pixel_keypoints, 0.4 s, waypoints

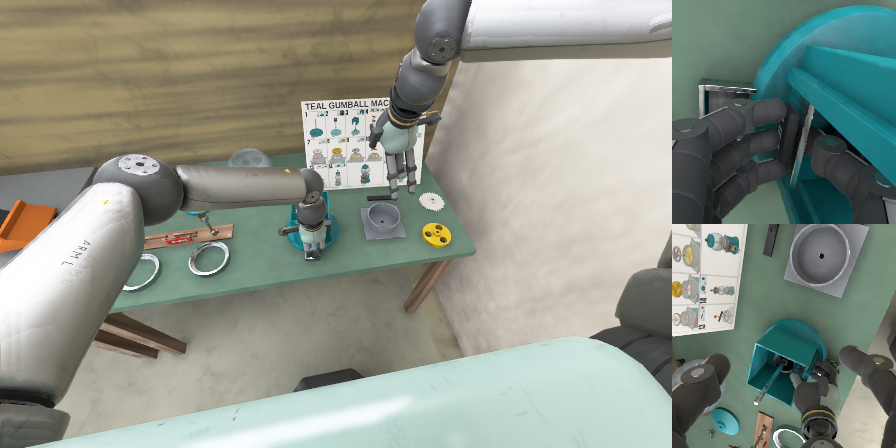R 112 -157 607, -8 30 95, 40 88 -24, 78, tips 0 -49 145, 23 102 129, 0 47 147, -23 102 129. L -74 50 817, -6 38 92, -16 -92 36, 12, tips 0 20 147, 23 -8 141, 0 -10 142, -23 -4 139. Base. Camera 726, 0 -60 -80

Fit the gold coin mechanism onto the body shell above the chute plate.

R560353500535376502555430499t500500500i500500500m500500500r500500500 L475501500476510504477532496t500505499i500485504m500487505r500480507 B500500500
